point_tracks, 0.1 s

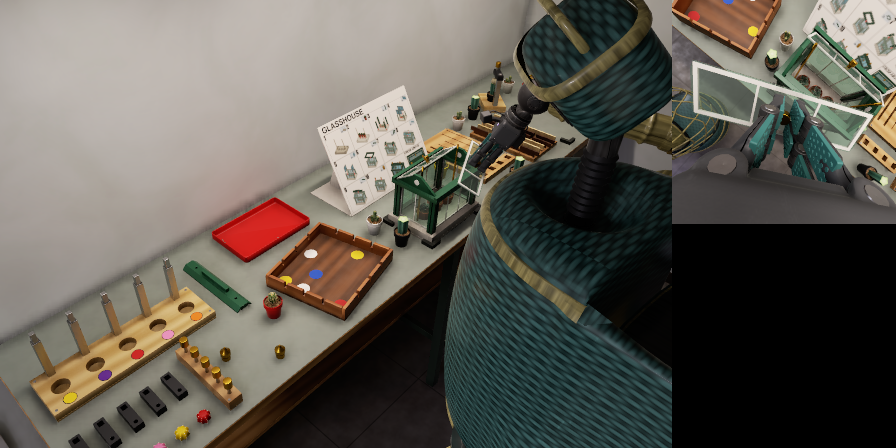R 389 -170 1566, -43 61 67, 33 -58 75, 11. Base. Camera 1134, 0 -79 -62
0: (506.9, 128.0, 1.486)
1: (478.3, 163.0, 1.554)
2: (480.0, 157.2, 1.578)
base: (0.000, 0.000, 0.000)

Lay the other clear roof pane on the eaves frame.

0: (499.2, 124.2, 1.512)
1: (470.1, 154.8, 1.591)
2: (472.3, 151.4, 1.605)
